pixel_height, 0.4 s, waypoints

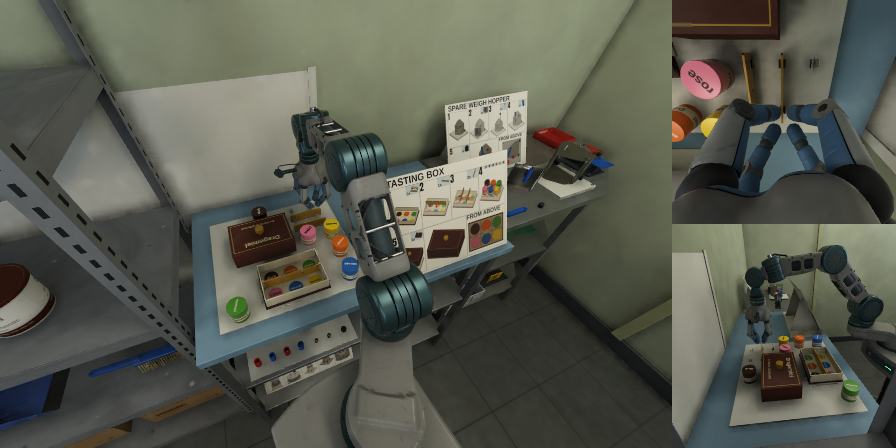R -76 592 693, 0 100 0, 39 0 92, 19, tips 0 -19 158, 19 0 158, 0 19 157, -19 0 157. Base. Camera 672, 0 71 70, 100 -1 0

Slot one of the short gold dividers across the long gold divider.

R312209040500500500515t500492500i507500500m500507500r493500500 B500500500
